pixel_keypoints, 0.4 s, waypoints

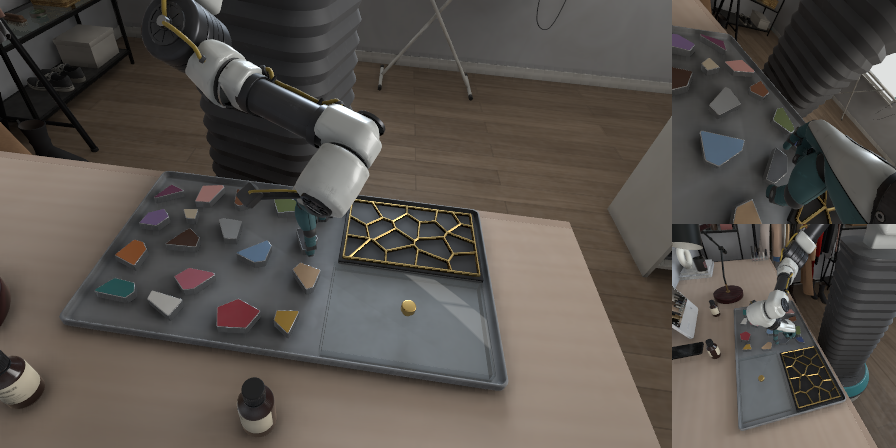R -51 17 714, -5 71 70, -18 -69 70, 39, tips 15 10 125, 15 84 125, 6 44 74, -10 40 66, -22 39 60. Base. Camera 544, 5 -71 -70

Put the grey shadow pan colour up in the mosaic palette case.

R470437510472537505468498510t500500500i500500500m500500499r500499500l501500500 B500500500
